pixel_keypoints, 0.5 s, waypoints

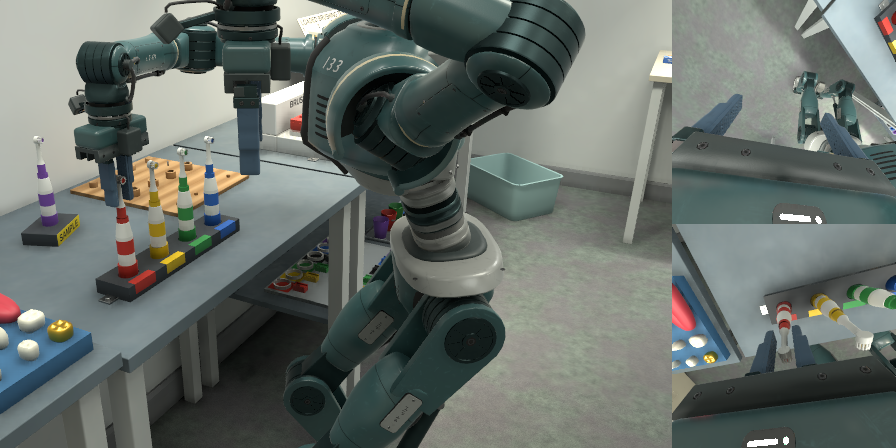R -344 -45 1123, -1 91 40, 44 -36 82, 23. L -95 -88 800, -1 92 40, -8 -40 91, 110. Base. Camera 1381, 1 -92 -40

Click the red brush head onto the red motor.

R251241473242368459279348488 L412221500 B500500500
